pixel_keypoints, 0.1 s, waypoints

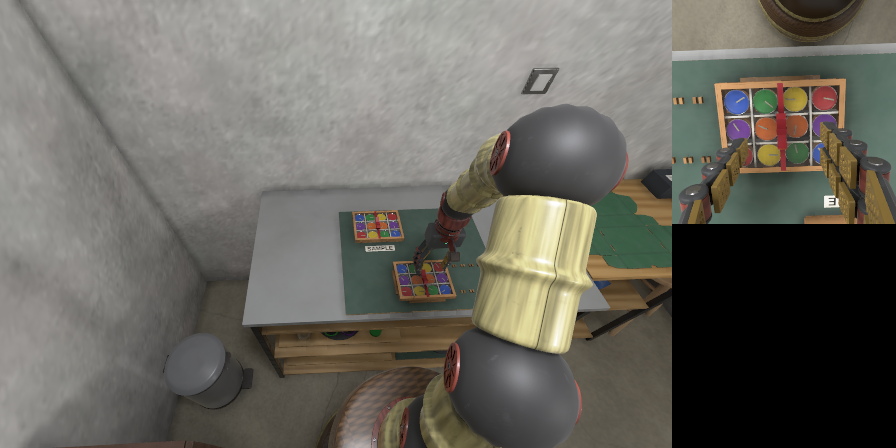R 293 125 932, 0 63 77, -100 5 -3, 70. Base. Camera 943, 0 -63 -77

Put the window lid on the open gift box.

R606522466610556470580558469 B500500500
